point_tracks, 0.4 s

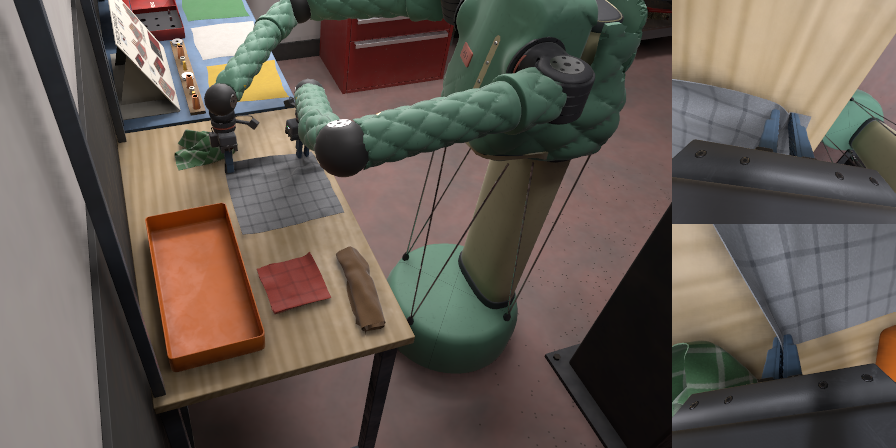R -312 -165 1724, 3 85 53, 32 49 -81, 2. L -102 -219 1800, -13 70 70, 88 -25 41, 14. Base. Camera 2011, 5 -69 -72
0: (223.7, 128.6, 1.661)
1: (228.2, 165.2, 1.733)
2: (229.4, 168.3, 1.715)
10: (305.4, 119.5, 1.716)
11: (306.7, 150.7, 1.807)
12: (296.6, 152.9, 1.793)
base: (0.000, 0.000, 0.000)

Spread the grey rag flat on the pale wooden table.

0: (223.6, 128.9, 1.661)
1: (228.2, 165.5, 1.733)
2: (229.4, 168.4, 1.716)
10: (306.1, 119.1, 1.720)
11: (309.2, 149.8, 1.814)
12: (295.4, 152.9, 1.794)
